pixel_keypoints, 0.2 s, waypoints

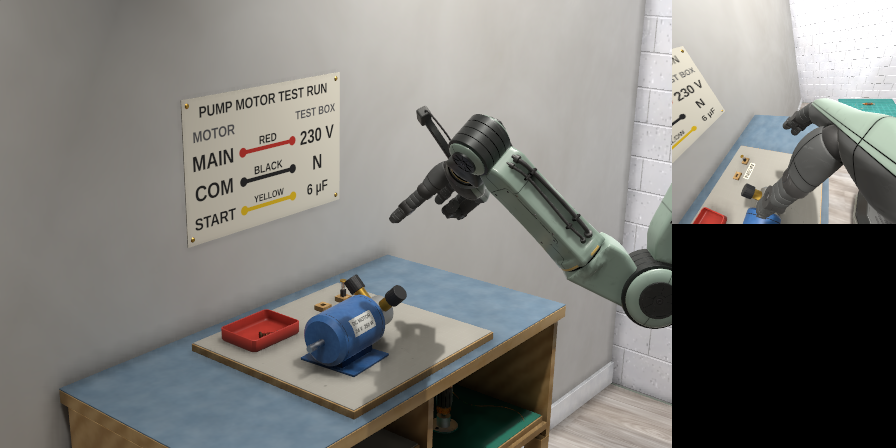R 147 -26 1650, -57 55 62, 65 -17 74, 115, tips 19 -13 147, 31 125 149, 8 126 150, -13 48 80. Base. Camera 751, 0 -95 -30

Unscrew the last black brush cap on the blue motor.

R630448507562519507607497507t501500500i500500500m500500500r500500500 B500500500
